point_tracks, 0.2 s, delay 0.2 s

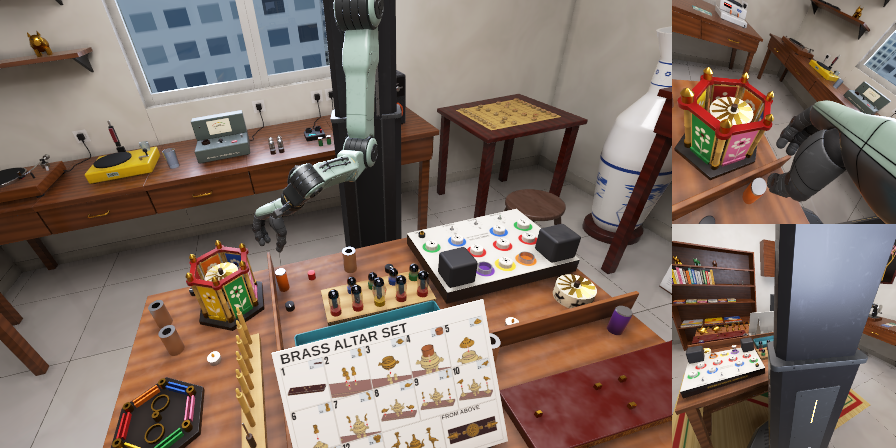R -190 56 1074, -4 86 51, -79 -33 51, 42, tips 20 26 149, 31 87 150, 8 87 150, -13 49 79. Base. Camera 818, -10 -82 -56
0: (268.7, 206.3, 1.013)
1: (278.4, 245.8, 1.058)
2: (263.8, 238.3, 1.089)
3: (0.020, 0.026, 0.149)
4: (0.031, 0.087, 0.150)
5: (0.008, 0.087, 0.150)
6: (-0.013, 0.049, 0.079)
base: (0.000, 0.000, 0.000)

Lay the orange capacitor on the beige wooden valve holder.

0: (274.5, 227.0, 1.053)
1: (283.7, 264.2, 1.098)
2: (269.3, 256.4, 1.130)
3: (0.020, 0.025, 0.149)
6: (-0.013, 0.048, 0.080)
